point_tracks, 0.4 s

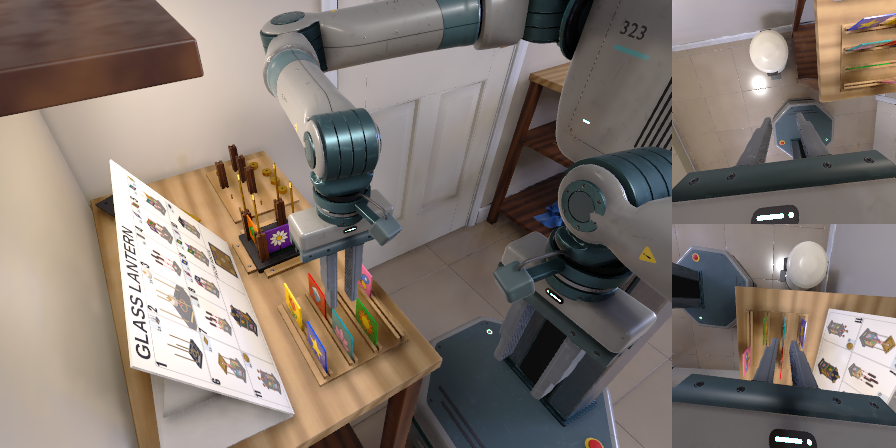R 8 107 612, 0 75 66, -90 28 -32, 22. L 227 173 485, 1 75 66, -50 -57 65, 46. Base. Camera 630, -1 -75 -66
0: (340.4, 235.4, 0.533)
1: (352.2, 288.5, 0.619)
2: (327.6, 297.8, 0.605)
10: (558.3, 305.1, 0.406)
11: (501.8, 345.6, 0.506)
12: (545.7, 389.1, 0.463)
base: (0.000, 0.000, 0.000)

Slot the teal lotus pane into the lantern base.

0: (342.9, 254.6, 0.550)
1: (353.7, 303.0, 0.637)
2: (330.7, 313.7, 0.621)
10: (558.1, 304.9, 0.406)
11: (501.7, 345.6, 0.506)
12: (545.6, 389.0, 0.463)
